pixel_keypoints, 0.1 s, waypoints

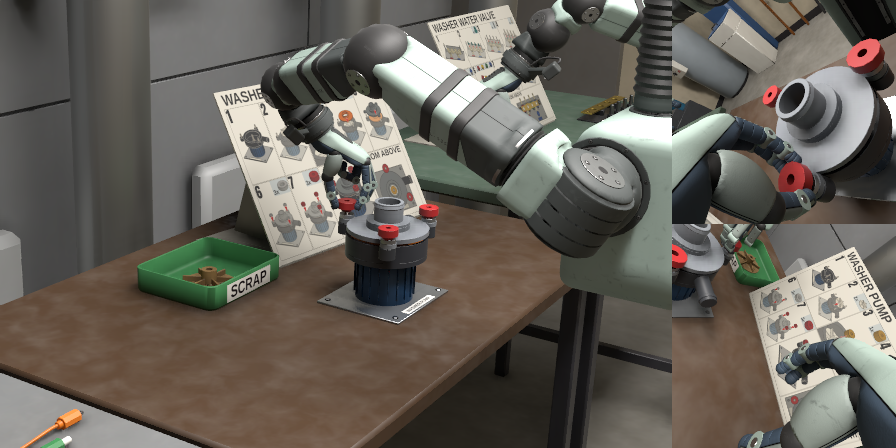R 244 -144 1855, -2 96 28, -100 -3 4, 60, tips 13 3 105, 20 76 106, 5 76 105, -9 34 55. L 18 -34 1699, -3 95 31, -98 3 -17, 21, tips 12 -21 104, 20 -53 105, 6 -56 104, -9 -36 47. Base. Camera 643, 3 -95 -32

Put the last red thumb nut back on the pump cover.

R649261500671370500620368500t500500500i500500500m500500500r500500500 L513351500502465505519468496t500489498i499506499m500504499r500500500 B500500500
